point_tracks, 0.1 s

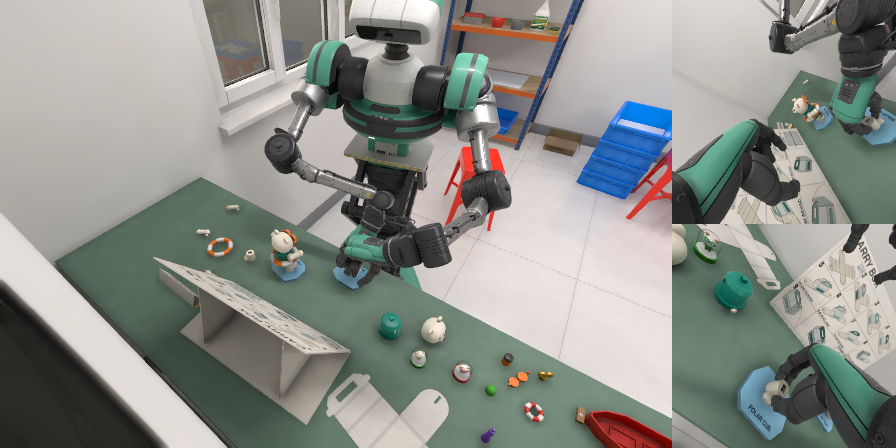R 55 130 951, -18 65 74, -50 58 -64, 19, tips 15 27 124, 23 61 125, 6 61 125, -10 43 56, -22 42 51. L 34 107 727, -35 72 60, 72 62 -32, 31, tips 15 -15 124, 15 -78 126, 6 -44 74, -10 -40 66, -22 -39 59. Base. Camera 1619, -2 -73 -68
0: (363.7, 242.6, 0.863)
1: (356.7, 263.0, 0.964)
2: (350.6, 271.9, 0.939)
3: (0.015, 0.027, 0.124)
4: (0.023, 0.061, 0.125)
5: (0.006, 0.061, 0.125)
6: (-0.010, 0.043, 0.056)
7: (-0.022, 0.042, 0.051)
10: (372.7, 233.5, 0.656)
11: (358.4, 278.6, 0.719)
12: (341.7, 263.4, 0.736)
13: (0.015, -0.015, 0.124)
14: (0.015, -0.078, 0.126)
15: (0.006, -0.044, 0.074)
16: (-0.010, -0.040, 0.066)
17: (-0.022, -0.039, 0.059)
base: (0.000, 0.000, 0.000)

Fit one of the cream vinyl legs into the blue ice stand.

0: (363.7, 244.3, 0.867)
1: (355.5, 266.2, 0.963)
2: (351.8, 271.5, 0.948)
3: (0.016, 0.039, 0.121)
4: (0.022, 0.054, 0.123)
5: (0.006, 0.055, 0.123)
6: (-0.011, 0.043, 0.056)
10: (372.6, 233.5, 0.656)
11: (358.3, 278.6, 0.719)
12: (341.7, 263.4, 0.736)
15: (0.006, -0.044, 0.073)
17: (-0.021, -0.039, 0.059)
